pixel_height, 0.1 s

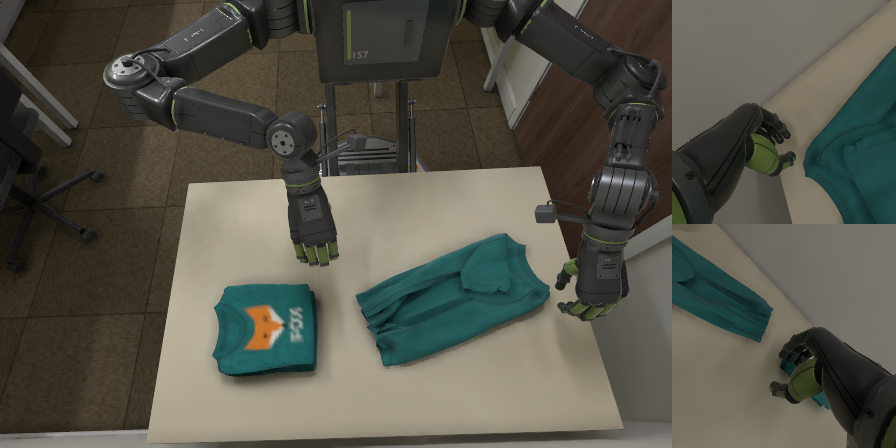R -49 665 284, 1 100 0, 23 0 -97, 40, tips 15 19 125, 21 74 125, 4 74 126, -13 75 122, -28 76 109. L 387 695 183, 1 100 0, -3 0 100, 21, tips 15 -29 124, 21 -65 125, 4 -64 125, -13 -65 122, -28 -67 110. Base. Camera 780, -4 90 44, 100 4 0

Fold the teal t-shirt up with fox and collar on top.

R324241115500500500501t500500500i500500500m500499500r500500500l500499500 L561293084499514499503t500502500i500498500m500498500r500497500l500498500 B500500500
